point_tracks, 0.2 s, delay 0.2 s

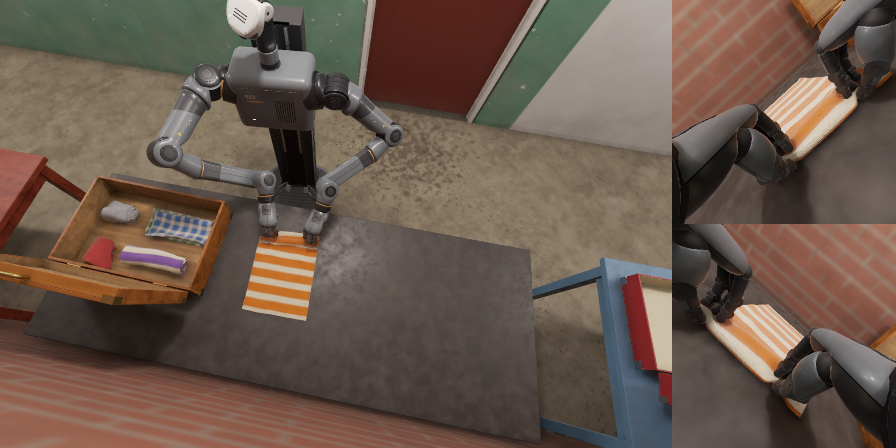R -253 35 1301, 0 67 75, 7 74 -66, 3, tips 17 34 125, 24 53 126, 6 53 126, -13 55 121. L -109 56 1296, -14 63 76, 34 -69 64, 11, tips 17 -29 124, 24 -56 125, 6 -57 125, -13 -51 122. Base. Camera 1999, 3 -39 -92
0: (269.0, 211.4, 1.211)
1: (273.8, 229.4, 1.309)
2: (273.5, 233.7, 1.293)
3: (0.017, 0.034, 0.125)
4: (0.024, 0.053, 0.126)
5: (0.006, 0.053, 0.126)
6: (-0.013, 0.055, 0.121)
10: (310.9, 217.7, 1.205)
11: (310.1, 233.9, 1.306)
12: (307.1, 239.4, 1.286)
13: (0.017, -0.029, 0.124)
14: (0.024, -0.056, 0.125)
15: (0.006, -0.057, 0.125)
16: (-0.013, -0.051, 0.122)
base: (0.000, 0.000, 0.000)

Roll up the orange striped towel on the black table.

0: (269.0, 212.1, 1.214)
1: (273.7, 230.2, 1.311)
2: (273.4, 233.9, 1.298)
3: (0.023, 0.079, 0.100)
4: (0.022, 0.024, 0.111)
5: (0.006, 0.037, 0.117)
6: (-0.012, 0.047, 0.121)
10: (311.2, 218.6, 1.208)
11: (309.8, 235.6, 1.306)
12: (307.9, 239.1, 1.293)
13: (0.018, -0.040, 0.122)
14: (0.023, -0.047, 0.123)
15: (0.006, -0.055, 0.123)
16: (-0.013, -0.049, 0.121)
